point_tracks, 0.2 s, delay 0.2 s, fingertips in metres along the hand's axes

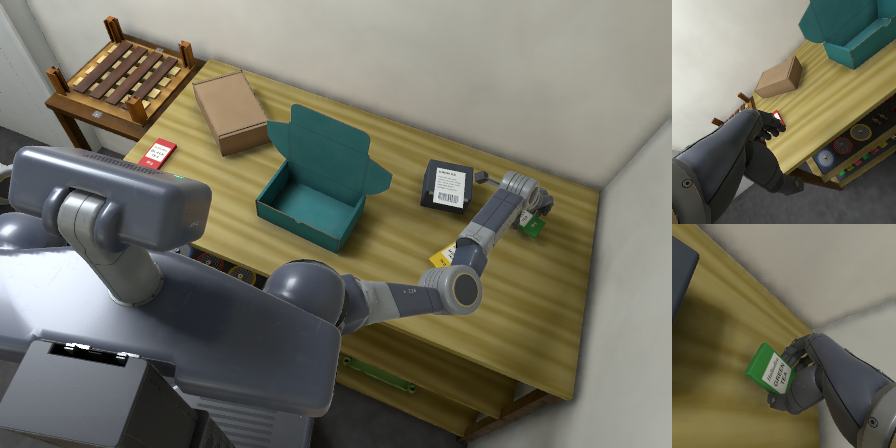R 485 -19 1238, 15 65 75, 65 -63 42, 53, tips 15 13 125, 21 81 125, 4 81 125, -13 76 122, -28 78 110. L -524 -58 1049, -2 46 89, -49 77 -41, 79, tips 15 0 124, 21 -93 125, 4 -94 125, -12 -94 121, -28 -95 107. Base. Camera 1053, 7 -53 -85
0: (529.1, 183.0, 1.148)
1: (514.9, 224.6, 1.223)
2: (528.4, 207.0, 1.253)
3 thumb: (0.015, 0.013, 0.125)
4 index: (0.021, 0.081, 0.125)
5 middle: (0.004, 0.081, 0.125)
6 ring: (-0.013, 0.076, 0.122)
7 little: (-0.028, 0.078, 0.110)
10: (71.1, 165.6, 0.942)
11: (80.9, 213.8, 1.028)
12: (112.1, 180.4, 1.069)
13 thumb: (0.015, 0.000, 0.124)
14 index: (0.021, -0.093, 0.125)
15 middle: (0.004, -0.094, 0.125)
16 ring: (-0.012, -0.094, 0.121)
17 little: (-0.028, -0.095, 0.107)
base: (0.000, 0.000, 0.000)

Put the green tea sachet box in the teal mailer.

0: (509.3, 190.0, 1.097)
1: (501.7, 229.9, 1.177)
2: (506.7, 212.0, 1.206)
3 thumb: (0.016, 0.024, 0.123)
4 index: (0.021, 0.074, 0.124)
5 middle: (0.004, 0.077, 0.125)
6 ring: (-0.013, 0.075, 0.122)
7 little: (-0.028, 0.077, 0.110)
10: (70.9, 165.7, 0.942)
11: (80.8, 213.9, 1.028)
12: (112.1, 180.4, 1.069)
